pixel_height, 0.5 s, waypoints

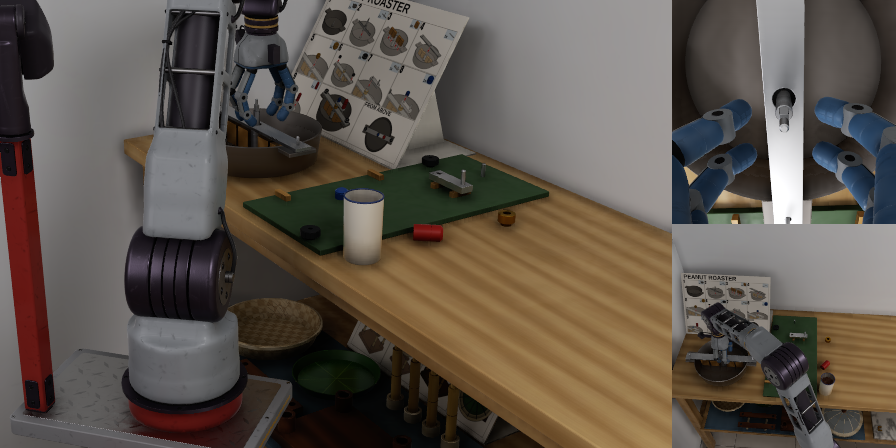R -123 564 1871, -1 100 2, 83 -1 56, 44, tips 18 -30 146, 18 30 146, -18 30 146, -18 -30 146. Camera 656, 1 38 92, 100 -2 0

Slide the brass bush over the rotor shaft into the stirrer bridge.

R304112117518547497501t500500500i500501500m500500500r500499500
